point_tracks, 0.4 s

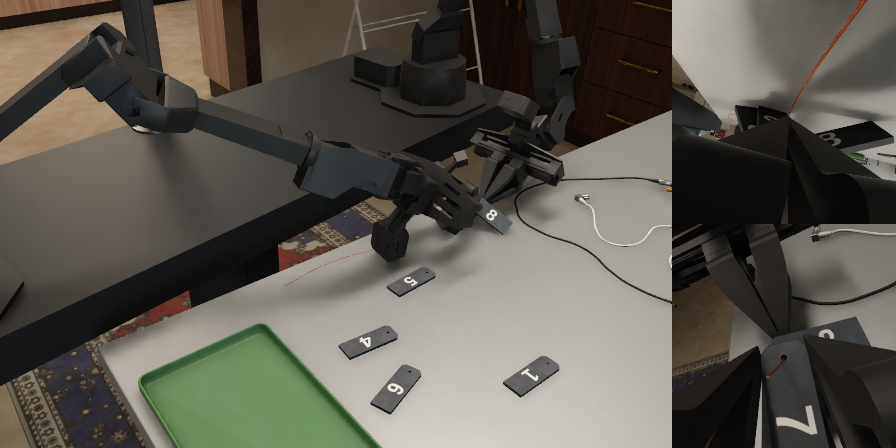R 194 -41 951, 68 10 72, 58 52 -62, 24. L 223 -35 990, -62 76 -21, 69 40 -60, 0. Camera 535, 0 -84 -54
0: (419.2, 183.1, 0.864)
1: (457.2, 187.4, 0.965)
2: (478.5, 202.3, 0.937)
10: (526.0, 142.5, 1.015)
11: (487.5, 202.6, 0.984)
12: (476.6, 197.6, 0.996)

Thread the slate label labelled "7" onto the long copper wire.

0: (419.2, 183.1, 0.864)
1: (459.6, 188.8, 0.962)
2: (476.1, 200.4, 0.940)
10: (526.0, 142.6, 1.015)
11: (491.5, 204.6, 0.979)
12: (472.5, 195.9, 1.000)
